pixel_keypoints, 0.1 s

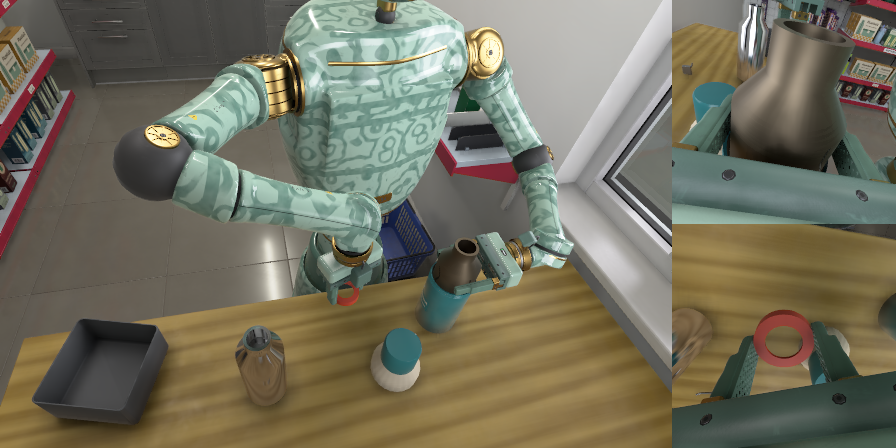R 19 130 751, -6 67 74, 83 -38 41, 52. L 237 96 787, -97 22 -4, -19 -72 66, 83. Base. Camera 817, 5 -68 -73

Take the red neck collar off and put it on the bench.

R511568561493630557518608550 L669548500605540497624598503 B500500500
